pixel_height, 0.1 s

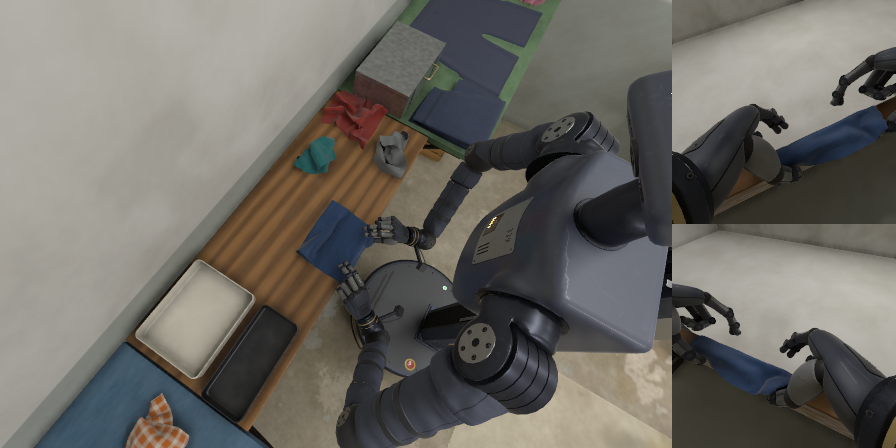R 156 874 319, -98 17 -1, -17 -98 -1, 64, tips 15 7 124, 24 86 126, 6 86 125, -10 40 66, -22 39 60. L 82 873 205, -54 17 82, 9 98 -15, 65, tips 15 -6 124, 24 -86 126, 7 -86 126, -10 -40 66, -22 -39 60. Base. Camera 876, 6 92 38, 100 -7 0

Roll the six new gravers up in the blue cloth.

R368235005500499500499t500500500i500500500m500500500r500500500l500500500 L344272006500504500499t500499501i500500500m500500500r500500500l500500500 B500500500
